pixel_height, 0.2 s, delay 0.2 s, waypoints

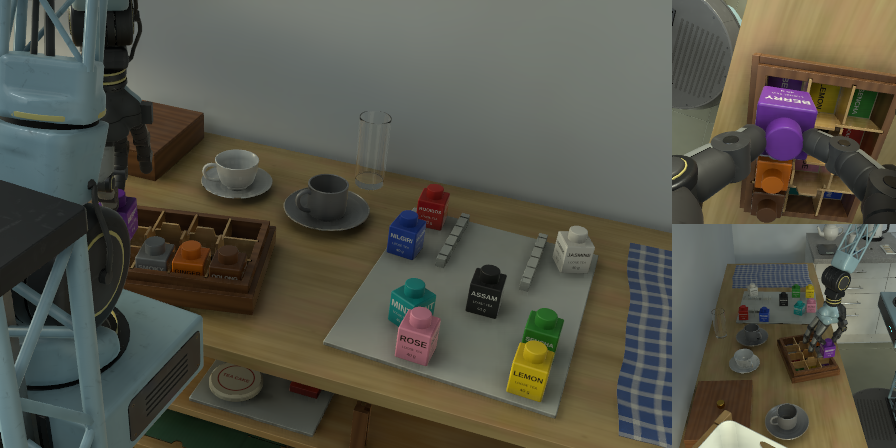R -299 674 1153, 0 100 1, 1 -1 100, 26, tips 0 -26 175, 30 95 176, 0 23 178, -30 94 176. Base. Camera 849, 4 53 85, 100 -7 0

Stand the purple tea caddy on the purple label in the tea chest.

R115211135500502499486t500511496i500500500m500483494r500500500 B500500500
